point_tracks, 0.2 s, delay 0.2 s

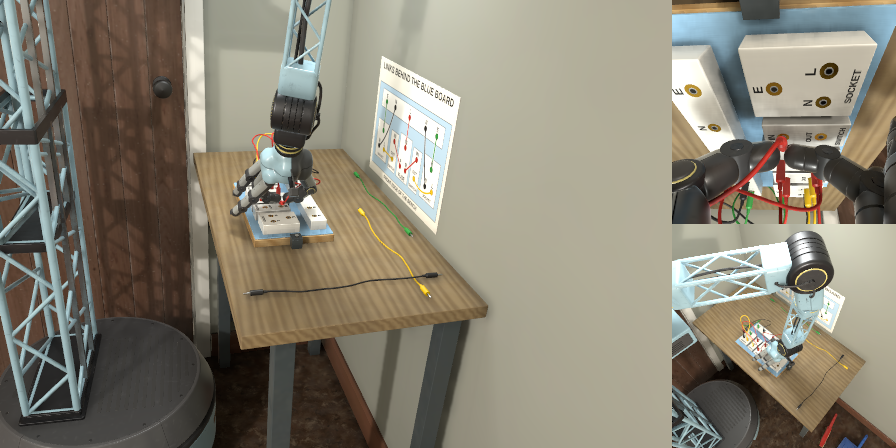R -130 -57 1334, -17 59 79, -97 3 -23, 3, tips 0 -16 159, 30 107 171, 0 10 160, -30 99 175. Camera 616, 8 -89 -44
0: (285.0, 164.6, 1.240)
1: (284.7, 198.8, 1.337)
2: (275.2, 198.9, 1.332)
3: (0.000, -0.016, 0.159)
4: (0.030, 0.107, 0.171)
5: (0.000, 0.010, 0.160)
6: (-0.030, 0.099, 0.175)

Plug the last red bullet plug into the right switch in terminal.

0: (284.9, 164.6, 1.240)
1: (287.0, 198.8, 1.339)
2: (272.7, 199.1, 1.331)
3: (0.000, -0.020, 0.159)
4: (0.030, 0.120, 0.161)
5: (0.000, 0.018, 0.160)
6: (-0.030, 0.123, 0.159)
